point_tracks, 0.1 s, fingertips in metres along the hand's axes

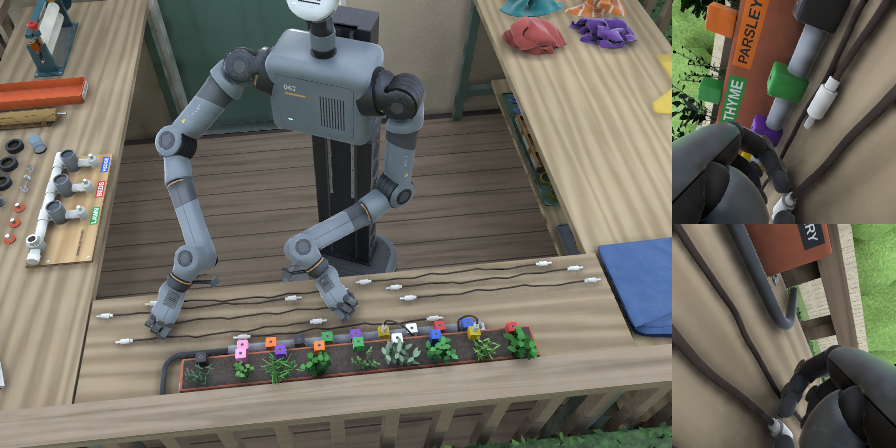R -482 277 1572, -55 54 63, -11 71 -70, 5, tips 17 31 108, 25 61 109, 6 44 75, -13 40 67. L 38 229 1593, 60 45 67, -28 -66 70, 5, tips 17 -31 108, 25 -62 109, 6 -44 75, -13 -40 67. Base. Camera 1412, -3 -61 -80
0: (174.4, 305.0, 1.495)
1: (159.4, 321.2, 1.580)
2: (156.3, 328.8, 1.563)
3 thumb: (0.017, 0.031, 0.108)
4 index: (0.025, 0.061, 0.109)
5 middle: (0.006, 0.044, 0.075)
6 ring: (-0.013, 0.040, 0.067)
10: (322.0, 289.9, 1.513)
11: (347.3, 302.5, 1.602)
12: (350.1, 309.6, 1.584)
13 thumb: (0.017, -0.031, 0.108)
14 index: (0.025, -0.062, 0.109)
15 middle: (0.006, -0.044, 0.075)
16 ring: (-0.013, -0.040, 0.067)
base: (0.000, 0.000, 0.000)

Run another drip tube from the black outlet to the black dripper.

0: (174.2, 307.2, 1.495)
1: (159.2, 323.2, 1.580)
2: (156.2, 330.9, 1.563)
10: (321.8, 290.1, 1.514)
11: (347.1, 302.8, 1.603)
12: (349.8, 309.7, 1.585)
16 ring: (-0.013, -0.041, 0.067)
